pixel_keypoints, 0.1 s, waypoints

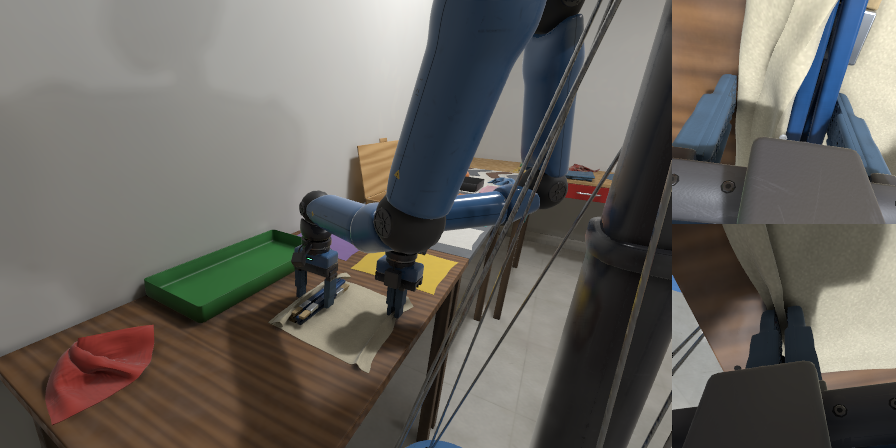R 137 199 814, -4 95 31, -84 -20 50, 8. L -51 175 850, -4 95 31, 84 20 -50, 72. Base. Camera 456, 4 -95 -32

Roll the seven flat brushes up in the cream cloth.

R563558502562630505553627500 L479538501492614504464598499 B500500500
